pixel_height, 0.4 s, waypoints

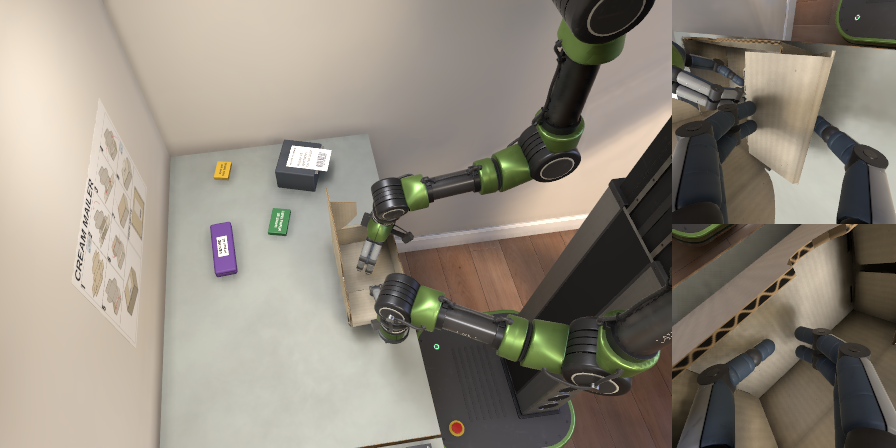R 61 1154 631, -27 86 -43, -23 -49 -84, 21, tips 0 -19 144, 12 20 147, -12 20 146. L 88 1110 487, -12 80 59, 16 60 -78, 59, tips 0 39 146, 12 -38 147, -12 -38 147. Base. Camera 1180, -1 84 54, 100 1 0

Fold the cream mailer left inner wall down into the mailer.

R366265014499500499532t500468505i500500500m500501501 L377301054470503494502t500501500i500499500m500499500 B500500500
